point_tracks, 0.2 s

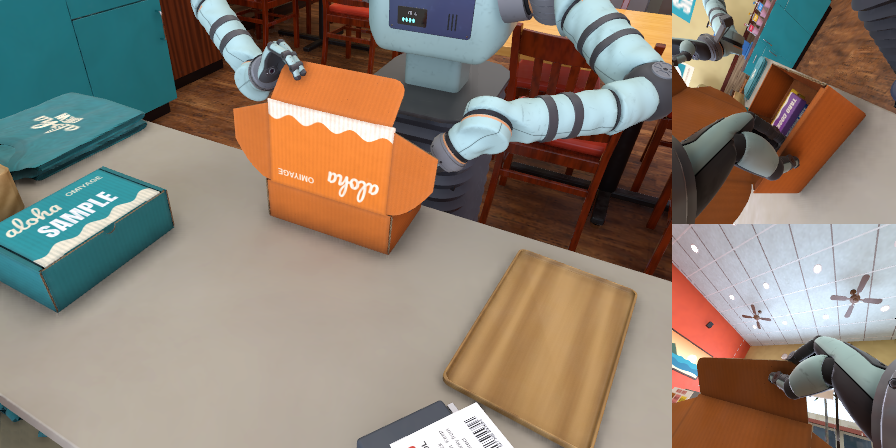R -60 -242 824, 55 63 -55, -14 -58 -80, 0, tips 20 38 102, 18 46 106, 7 43 105. L 120 -35 891, -17 87 46, 88 35 -33, 3, tips 14 -31 104, 18 -46 105, 5 -47 105. Base. Camera 1373, 1 -80 -60
0: (263.5, 42.9, 0.890)
1: (299.2, 79.6, 0.832)
2: (296.7, 69.5, 0.816)
3: (0.020, 0.038, 0.102)
4: (0.018, 0.046, 0.106)
5: (0.007, 0.043, 0.105)
10: (419.8, 138.9, 0.836)
11: (408.9, 205.6, 0.887)
12: (396.8, 201.1, 0.895)
13: (0.014, -0.031, 0.104)
14: (0.018, -0.046, 0.105)
15: (0.005, -0.047, 0.105)
base: (0.000, 0.000, 0.000)

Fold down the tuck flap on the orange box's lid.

0: (265.7, 63.2, 0.913)
1: (299.2, 96.4, 0.846)
2: (297.8, 85.8, 0.832)
3: (0.018, 0.064, 0.085)
4: (0.016, 0.020, 0.091)
5: (0.004, 0.033, 0.099)
10: (419.6, 139.4, 0.834)
11: (407.9, 205.8, 0.886)
12: (397.4, 202.0, 0.893)
13: (0.019, -0.062, 0.085)
14: (0.016, -0.024, 0.092)
15: (0.004, -0.035, 0.099)
